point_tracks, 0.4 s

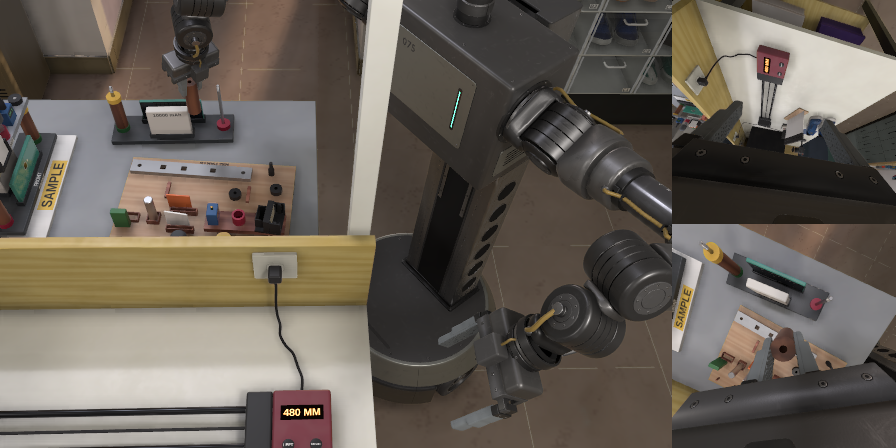R -322 -304 1425, -22 39 89, 78 -48 40, 27. L 165 216 891, -60 49 63, 5 81 -58, 110. Base. Camera 1226, 4 -58 -81
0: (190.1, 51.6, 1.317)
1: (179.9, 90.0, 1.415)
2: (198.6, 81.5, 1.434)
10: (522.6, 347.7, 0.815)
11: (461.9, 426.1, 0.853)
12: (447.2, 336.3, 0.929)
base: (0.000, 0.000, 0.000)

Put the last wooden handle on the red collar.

0: (212.8, 23.7, 1.365)
1: (204.0, 61.0, 1.467)
2: (219.2, 55.1, 1.481)
10: (523.1, 348.1, 0.815)
11: (462.4, 426.6, 0.853)
12: (447.6, 336.8, 0.929)
